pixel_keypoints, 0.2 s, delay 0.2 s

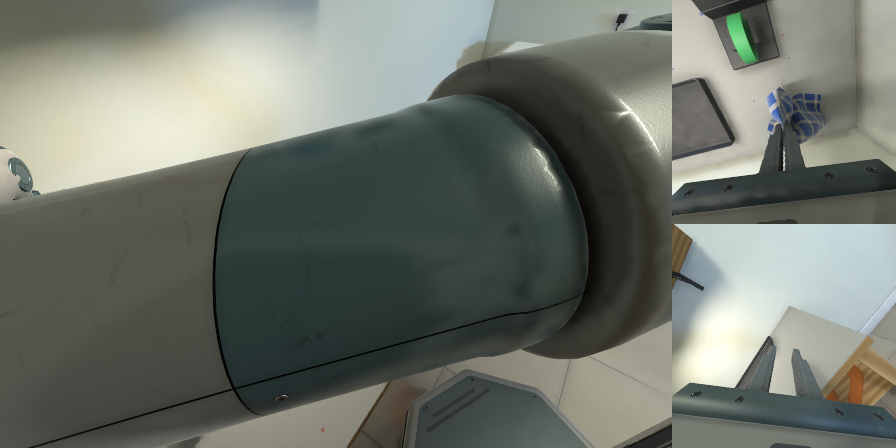R 434 -117 802, -75 -20 63, 48 50 72, 29. L -428 121 560, -9 66 75, -71 48 -52, 4. Base. Camera 1378, -5 -74 -67

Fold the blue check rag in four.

R730437500671419500673437500 L241473497264549500283536504 B500500500
